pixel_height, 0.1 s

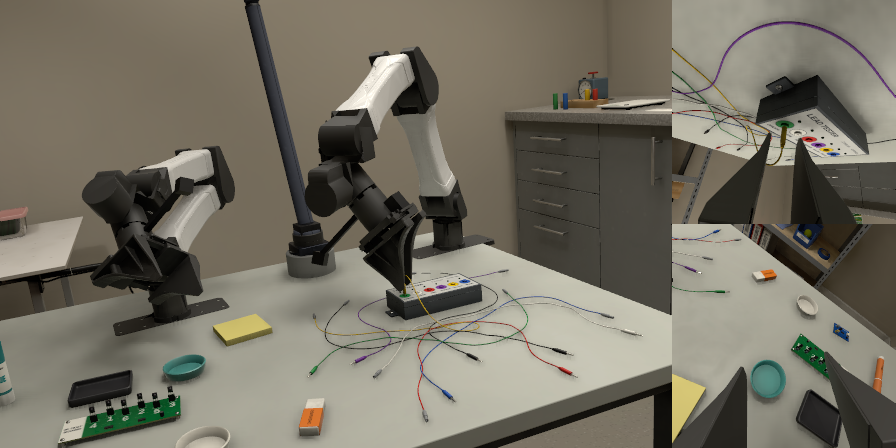R -255 249 814, 39 53 -75, -49 -57 -66, 75. L 70 321 916, 54 79 -29, 49 -2 87, 25. Camera 375, -3 23 97, 99 11 0

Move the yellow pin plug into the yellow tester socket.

L403284048499500500500
